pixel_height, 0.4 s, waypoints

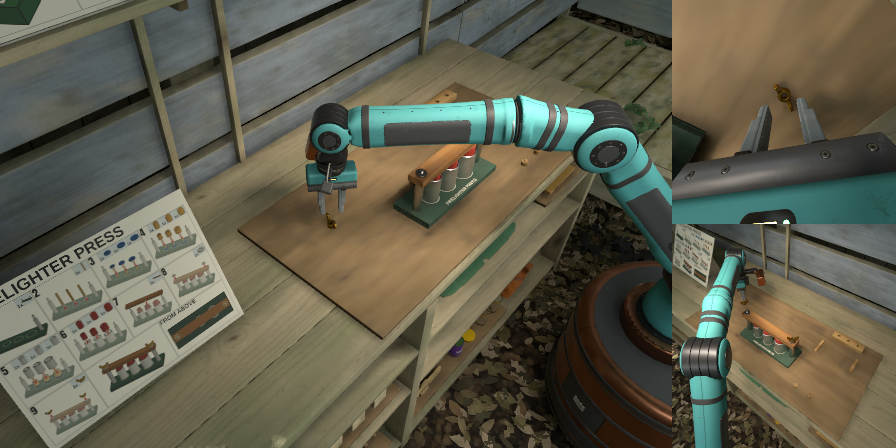R -13 885 949, 0 100 -1, -99 0 -13, 34. Camera 960, 0 70 71, 100 0 0

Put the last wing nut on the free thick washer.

R330221025500500500501
